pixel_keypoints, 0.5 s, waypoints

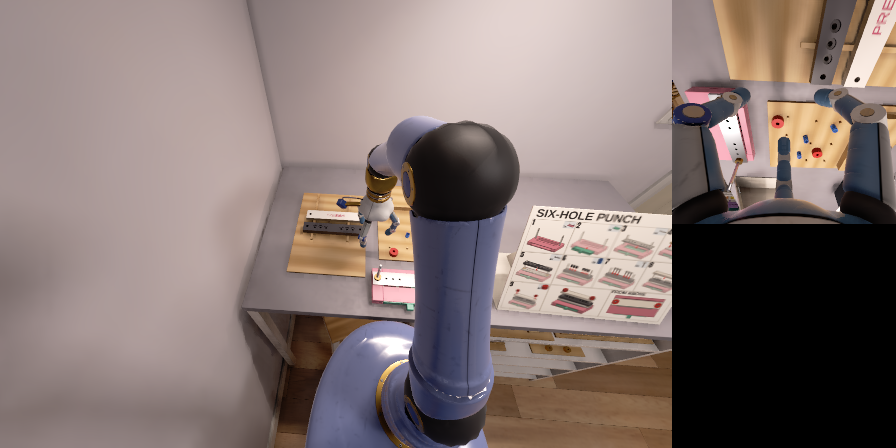R 104 21 744, 0 62 78, 53 -67 53, 80, tips 0 -50 147, 40 23 147, -41 24 147. Base. Head 5 52. Camera 703, 0 -62 -78

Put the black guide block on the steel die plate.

R501451585498509576503475575t500506500i499500500m502499500 B500500500 E500499
